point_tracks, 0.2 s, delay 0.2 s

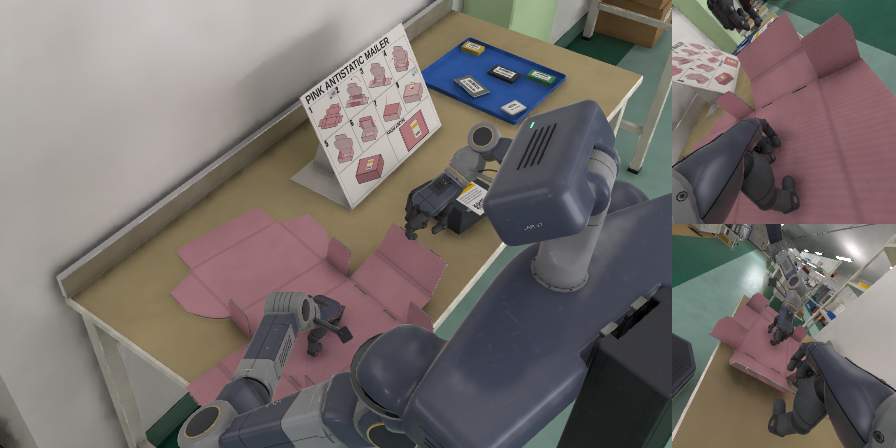R 183 28 1593, -22 80 56, -79 20 -58, 29, tips 16 17 107, 16 77 107, 6 44 75, -10 40 66, -21 39 60. L -20 235 1545, -1 71 70, -48 61 -63, 29, tips 15 -16 107, 16 -77 107, 6 -44 74, -10 -40 66, -22 -39 59. Base. Camera 1241, 1 -72 -69
0: (438.8, 189.5, 1.525)
1: (430.2, 234.0, 1.607)
2: (413.5, 238.8, 1.579)
3: (0.016, 0.017, 0.107)
4: (0.016, 0.077, 0.107)
5: (0.006, 0.044, 0.075)
6: (-0.010, 0.040, 0.066)
7: (-0.021, 0.039, 0.060)
10: (325.5, 300.5, 1.461)
11: (319.5, 346.9, 1.530)
12: (331.3, 329.8, 1.561)
13: (0.015, -0.016, 0.107)
14: (0.016, -0.077, 0.107)
15: (0.006, -0.044, 0.074)
16: (-0.010, -0.040, 0.066)
17: (-0.022, -0.039, 0.059)
base: (0.000, 0.000, 0.000)

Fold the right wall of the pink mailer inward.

0: (437.6, 194.5, 1.516)
1: (429.4, 238.4, 1.599)
2: (413.1, 243.5, 1.572)
3: (0.016, 0.019, 0.107)
4: (0.017, 0.075, 0.107)
5: (0.006, 0.044, 0.074)
10: (325.3, 306.4, 1.472)
11: (318.9, 353.4, 1.538)
12: (332.0, 334.8, 1.572)
13: (0.014, -0.014, 0.108)
14: (0.015, -0.082, 0.110)
16: (-0.010, -0.041, 0.066)
17: (-0.021, -0.039, 0.060)
